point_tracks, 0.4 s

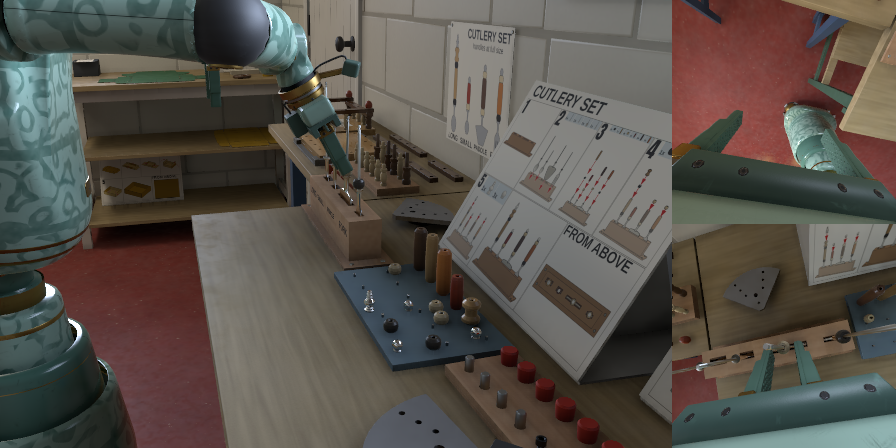R 9 -99 1106, 45 80 40, 24 32 -92, 29. L -258 -268 1421, 1 94 33, 24 32 -92, 110. Base. Camera 402, -1 -94 -33
0: (306.3, 98.5, 1.059)
1: (336.8, 159.0, 1.129)
2: (344.1, 166.1, 1.084)
10: (208.6, 36.9, 1.382)
11: (215.0, 100.5, 1.362)
12: (210.4, 91.6, 1.481)
base: (0.000, 0.000, 0.000)

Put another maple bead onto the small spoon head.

0: (288.0, 97.5, 1.033)
1: (320.3, 159.2, 1.104)
2: (327.7, 166.3, 1.059)
10: (208.6, 36.9, 1.382)
11: (215.1, 100.5, 1.362)
12: (210.4, 91.6, 1.481)
